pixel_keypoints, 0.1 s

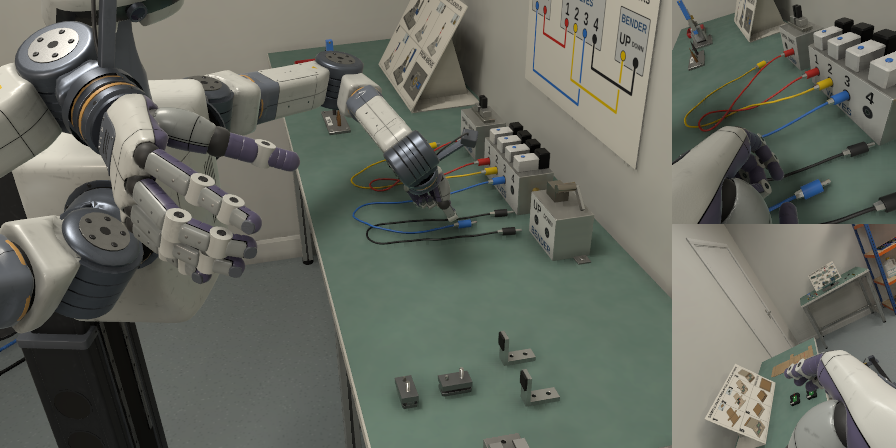R -50 -23 508, 94 33 -2, -17 44 -88, 96, tips 15 -12 123, 21 106 124, 4 106 125, -13 107 122, -28 104 102. L 218 -22 1386, 47 74 48, 10 49 -86, 12, tips 17 -28 106, 18 -66 108, 6 -43 74, -10 -40 66, -21 -39 60. Base. Camera 734, -7 -86 -50

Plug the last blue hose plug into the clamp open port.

R268364500 L588408501616489499611475502t500500500i499499501m500500500r500500499l501500500 B500500500
